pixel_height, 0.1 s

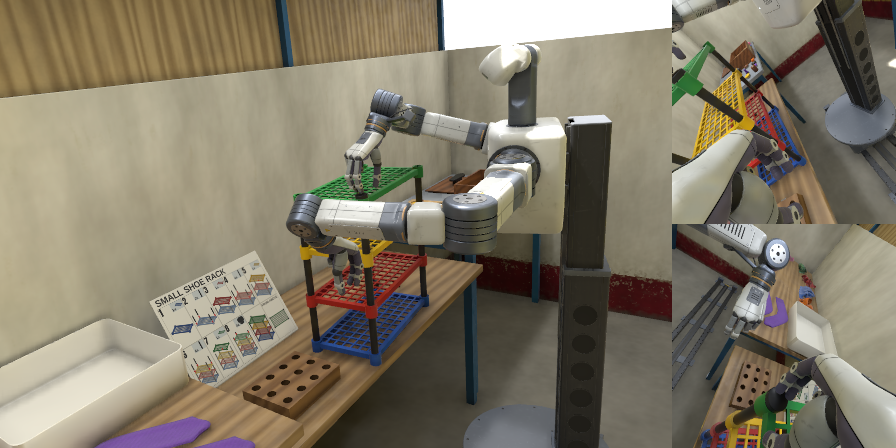R 51 320 1338, 0 100 0, -78 0 -62, 43, tips 15 18 125, 24 76 126, 7 76 125, -10 41 63, -21 39 58. L -21 488 1089, 0 100 1, -53 0 -85, 34, tips 15 -22 124, 24 -71 125, 6 -71 125, -10 -41 66, -21 -39 59. Base. Camera 848, -3 30 95, 100 10 0

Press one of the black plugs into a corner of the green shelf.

R367189515501500499500t500500500i500500500m500500500r500500501l500500501 L347284360t500500500m500499500r500500500l500500500 B500500500
